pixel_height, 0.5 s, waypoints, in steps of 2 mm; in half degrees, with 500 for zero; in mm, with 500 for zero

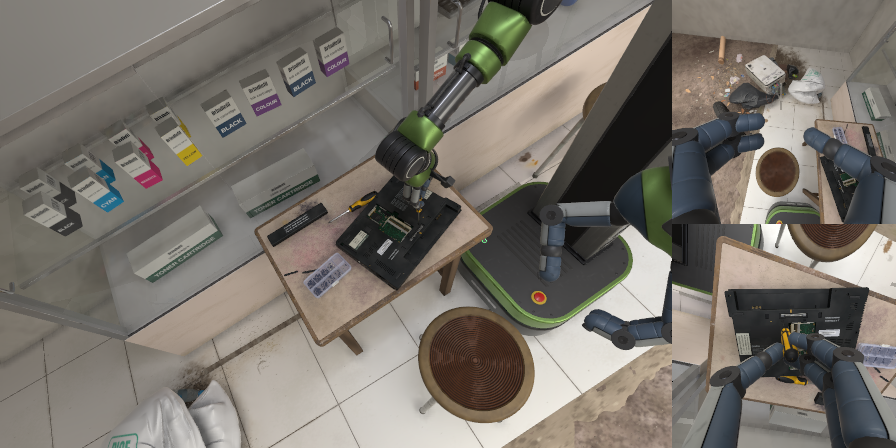R 61 800 483, 0 100 -6, -60 -5 -80, 0, tips 0 -7 144, 12 13 146, -12 6 146. L 149 373 95, -65 64 -40, -52 -1 85, 38, tips 0 28 129, 12 -27 130, -12 -27 130. Camera 1608, -16 87 46, 98 18 0

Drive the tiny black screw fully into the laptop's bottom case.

R420197402500646499500t500508496i500489496m500498499 L563301617500500500499t500500500i500500500m500500500
